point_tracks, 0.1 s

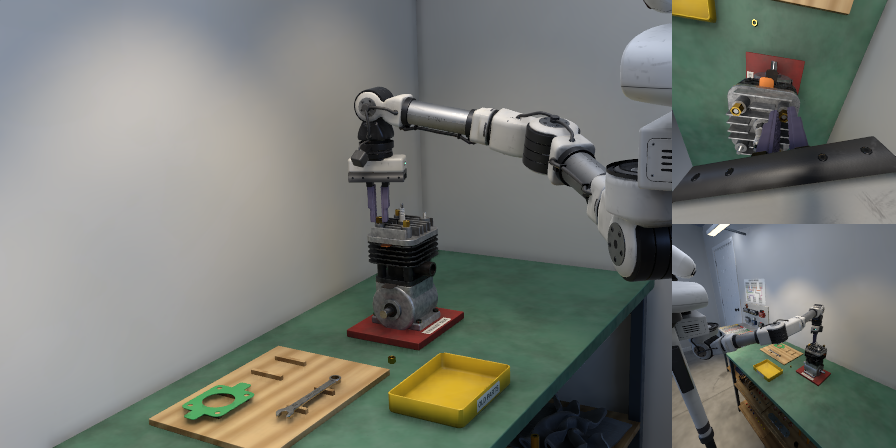R 87 -17 1794, 5 97 25, -98 0 22, 12. Base. Camera 680, -6 -97 -25
0: (375.9, 156.0, 1.764)
1: (386.2, 214.6, 1.790)
2: (370.5, 214.6, 1.797)
base: (0.000, 0.000, 0.000)

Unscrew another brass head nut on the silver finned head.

0: (376.0, 155.9, 1.764)
1: (383.0, 214.0, 1.797)
2: (373.7, 215.2, 1.791)
